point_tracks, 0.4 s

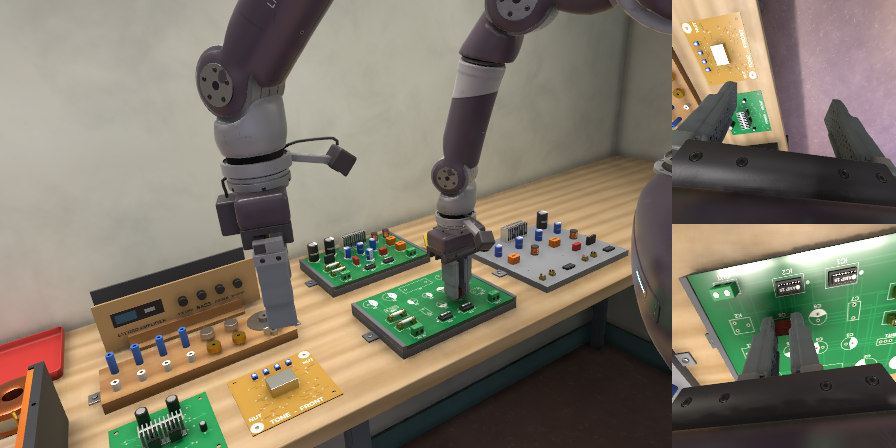R 225 119 869, 11 92 36, -87 27 -41, 17. L -62 73 514, 12 92 36, 15 35 -93, 94. Base. Camera 482, -11 -93 -36
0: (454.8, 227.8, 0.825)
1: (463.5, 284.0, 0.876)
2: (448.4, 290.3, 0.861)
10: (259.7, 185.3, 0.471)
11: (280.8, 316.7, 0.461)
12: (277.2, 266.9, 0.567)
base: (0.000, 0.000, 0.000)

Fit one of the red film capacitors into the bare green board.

0: (454.6, 229.8, 0.827)
1: (460.0, 287.2, 0.875)
2: (451.7, 290.6, 0.866)
10: (259.6, 185.5, 0.471)
11: (280.6, 316.8, 0.462)
12: (277.1, 267.0, 0.567)
